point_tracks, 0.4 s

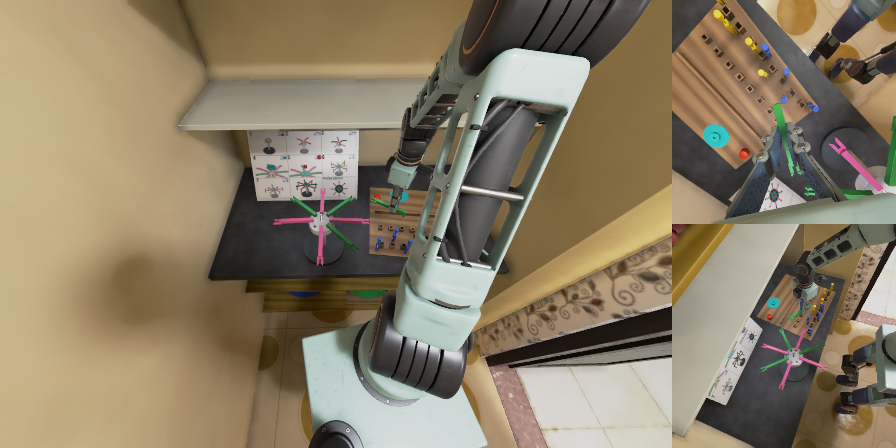R 191 -63 750, 0 60 80, -50 69 -52, 11. Camera 753, 0 -60 -80
0: (401.8, 175.9, 0.653)
1: (395.0, 200.8, 0.757)
2: (391.6, 206.9, 0.742)

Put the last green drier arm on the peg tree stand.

0: (368.2, 173.7, 0.614)
1: (363.2, 200.5, 0.718)
2: (363.9, 207.0, 0.701)
